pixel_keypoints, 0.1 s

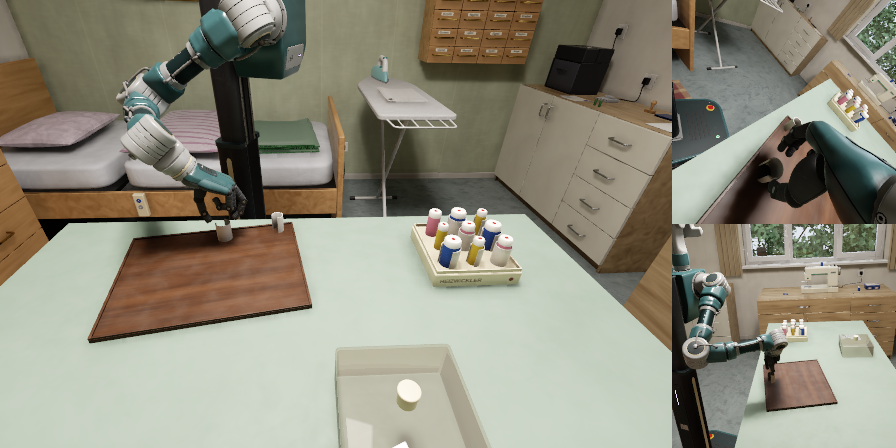R -267 -21 790, -3 84 54, 91 -20 37, 43, tips 15 18 124, 24 76 126, 6 76 125, -10 41 66, -21 39 60. Base. Camera 487, 3 -84 -54

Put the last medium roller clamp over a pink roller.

R378418507373493508398486504t500500500m500500500r500500500l500500500
